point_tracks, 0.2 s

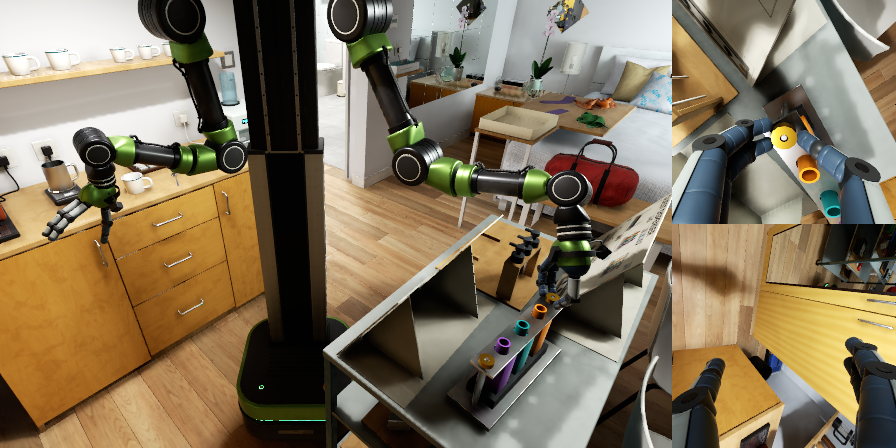R -643 30 988, -45 90 2, -29 -12 -95, 126, tips 0 -75 146, 12 74 147, -12 74 147. L 474 158 859, -1 83 55, 5 55 -83, 24, tips 0 22 144, 12 -21 146, -12 -18 146. Base. Camera 744, 0 -85 -53
0: (99.6, 192.1, 0.986)
1: (103.5, 237.5, 1.057)
2: (50.5, 232.0, 0.919)
3: (0.000, -0.075, 0.146)
4: (0.012, 0.074, 0.147)
5: (-0.012, 0.074, 0.147)
10: (570.8, 251.5, 0.792)
11: (557.5, 302.5, 0.840)
12: (547.1, 288.2, 0.877)
13: (0.000, 0.022, 0.144)
14: (0.012, -0.021, 0.146)
15: (-0.012, -0.018, 0.146)
base: (0.000, 0.000, 0.000)

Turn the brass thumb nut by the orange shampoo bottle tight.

0: (99.5, 192.2, 0.986)
1: (103.5, 237.6, 1.057)
2: (50.4, 232.1, 0.919)
10: (570.0, 250.9, 0.793)
11: (561.8, 301.3, 0.841)
12: (543.9, 289.8, 0.872)
13: (0.000, 0.021, 0.144)
14: (0.012, -0.019, 0.146)
15: (-0.012, -0.017, 0.146)
